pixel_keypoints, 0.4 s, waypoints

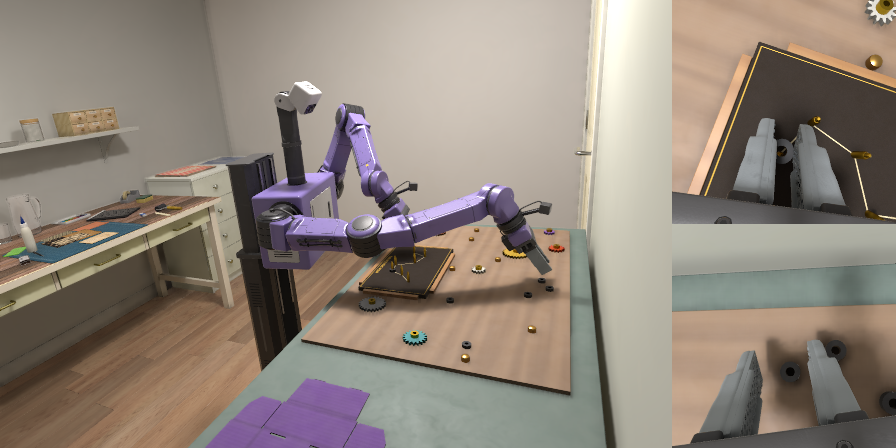R 530 103 1113, 62 78 8, -30 33 -89, 38. L 250 39 1355, 62 78 8, -30 33 -89, 17. Base. Camera 1356, -11 -95 -31

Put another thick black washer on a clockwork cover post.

R677507501704555501707569501 L554474500577520505577517494 B500500500
